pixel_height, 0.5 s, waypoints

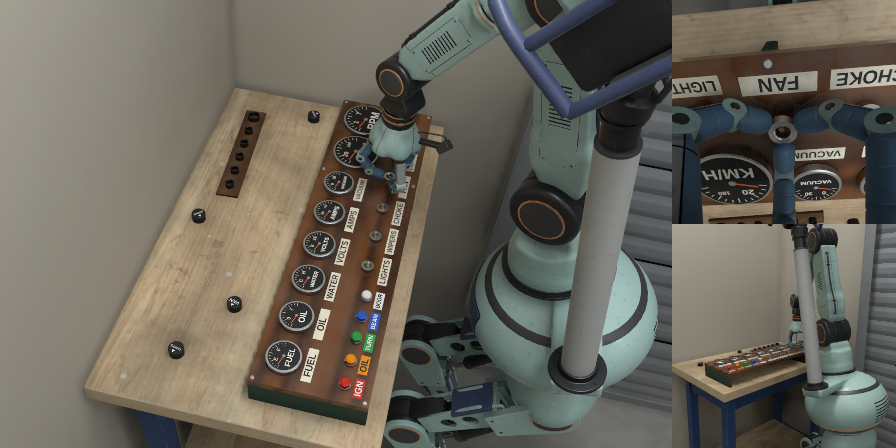R 155 1011 994, 0 100 0, -74 0 -67, 21, tips 0 -19 132, 15 8 132, -16 9 132. Camera 1084, 4 75 66, 100 -5 0

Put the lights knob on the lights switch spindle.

R353193102500474500521t500490500i509506501m491505500
